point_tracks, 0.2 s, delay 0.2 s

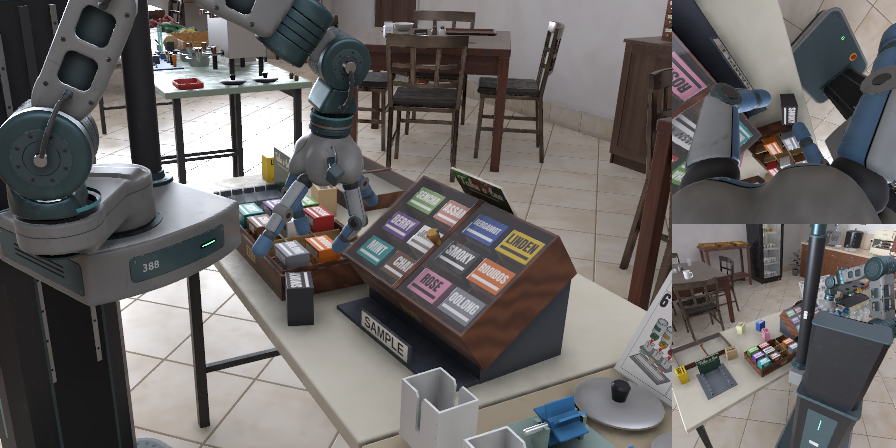R -24 13 1056, -10 89 45, -77 -35 53, 48, tips 0 -37 158, 126 0 136, 0 31 157, -126 0 136. Base. Camera 594, 1 -93 -37
0: (326.4, 156.5, 1.002)
1: (336.2, 240.0, 1.038)
2: (301.6, 223.5, 1.074)
3: (0.000, -0.037, 0.158)
4: (0.126, 0.000, 0.136)
5: (0.000, 0.031, 0.157)
6: (-0.126, 0.000, 0.136)
base: (0.000, 0.000, 0.000)

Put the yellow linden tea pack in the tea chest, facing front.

0: (326.0, 156.0, 1.004)
1: (336.0, 239.4, 1.039)
2: (301.4, 223.0, 1.076)
base: (-0.100, -0.009, 0.192)
